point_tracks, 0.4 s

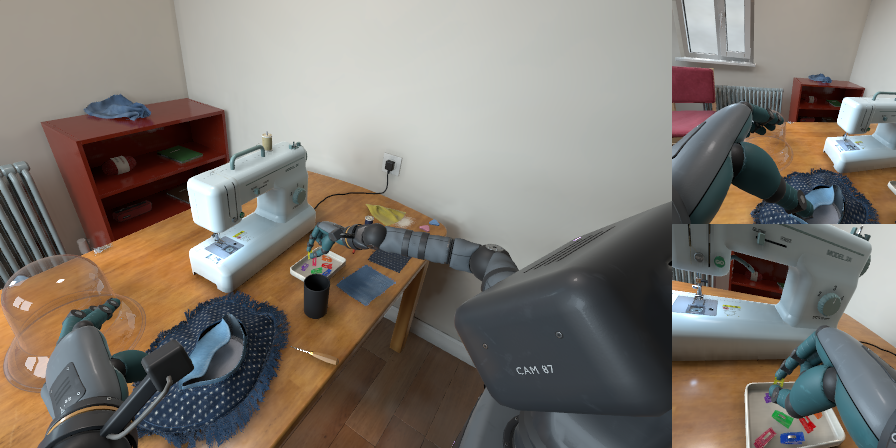R -69 75 956, -57 65 51, -40 -76 51, 2, tips 16 33 124, 16 55 126, 7 45 63, -10 43 56, -22 42 51. L -231 136 411, 4 9 100, 82 56 -8, 96, tips 15 12 123, 21 -106 124, 4 -106 125, -13 -107 122, -28 -104 102. Camera 686, 7 -84 -54
0: (335.0, 221.9, 0.895)
1: (312.1, 252.7, 0.951)
2: (309.2, 246.4, 0.962)
3: (0.016, 0.033, 0.124)
4: (0.016, 0.055, 0.126)
5: (0.007, 0.045, 0.063)
6: (-0.010, 0.043, 0.056)
7: (-0.022, 0.042, 0.051)
10: (60.6, 369.5, 0.292)
11: (181.9, 364.0, 0.407)
12: (107.3, 307.7, 0.416)
13: (0.015, 0.012, 0.123)
14: (0.021, -0.106, 0.124)
15: (0.004, -0.106, 0.125)
16: (-0.013, -0.107, 0.122)
17: (-0.028, -0.104, 0.102)

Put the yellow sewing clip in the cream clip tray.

0: (334.6, 225.7, 0.902)
1: (311.8, 255.7, 0.958)
2: (309.2, 250.0, 0.968)
3: (0.017, 0.043, 0.121)
4: (0.018, 0.045, 0.122)
5: (0.007, 0.044, 0.063)
6: (-0.011, 0.043, 0.056)
7: (-0.022, 0.042, 0.050)
10: (60.3, 370.1, 0.292)
11: (181.8, 364.4, 0.406)
12: (107.0, 308.0, 0.416)
